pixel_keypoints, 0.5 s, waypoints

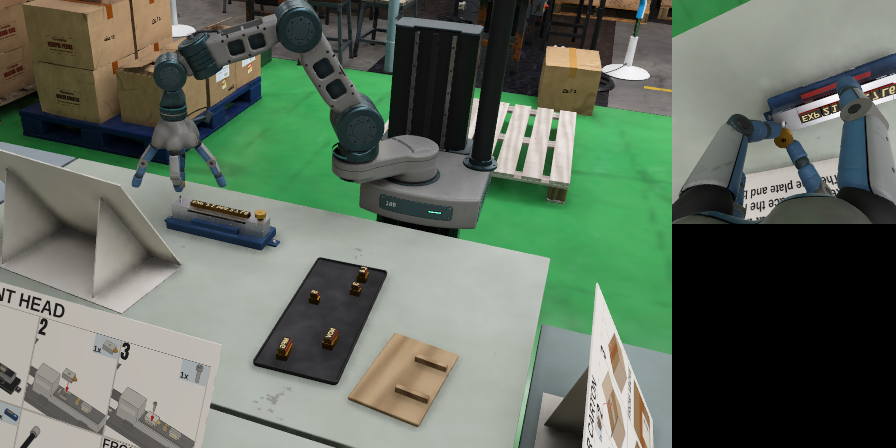R -364 -99 1625, -4 87 50, 8 50 -86, 18, tips 0 -19 156, 97 0 156, 0 18 157, -98 0 156. Base. Camera 1703, 4 -86 -50

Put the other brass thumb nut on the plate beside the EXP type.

R341376506345443502344450510t500514493i500500500m500479488r500500500 B500500500
